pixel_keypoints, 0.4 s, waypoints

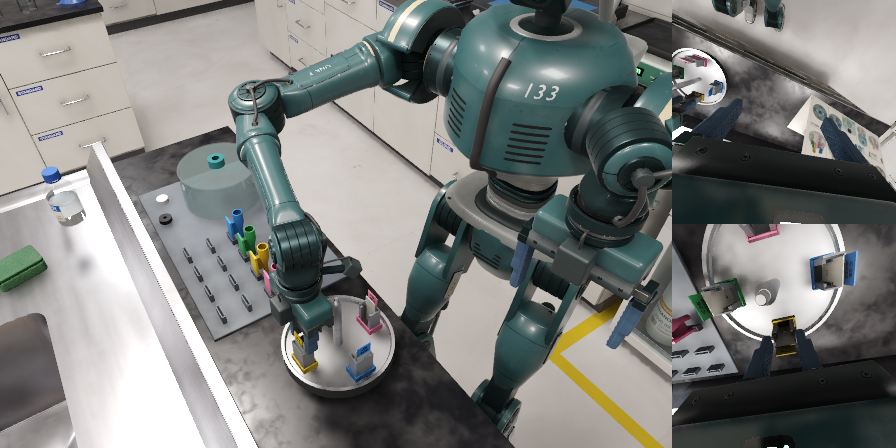R -52 185 848, 1 74 67, 57 55 -62, 33. L 261 91 590, 3 74 67, 68 48 -55, 110. Base. Camera 797, -3 -74 -67

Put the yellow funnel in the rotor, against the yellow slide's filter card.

R457557477453617481472652476 L759502500 B500500500
